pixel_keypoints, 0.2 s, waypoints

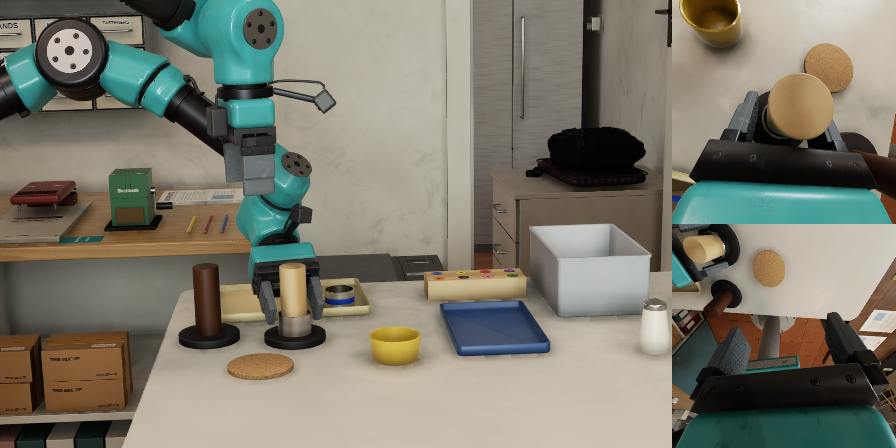R -110 -58 1421, 3 98 21, 29 20 -94, 94. L -60 122 1624, 24 74 -62, -96 8 -28, 59. Camera 1315, -3 -98 -21

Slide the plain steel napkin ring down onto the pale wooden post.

L433479505420573505480565506
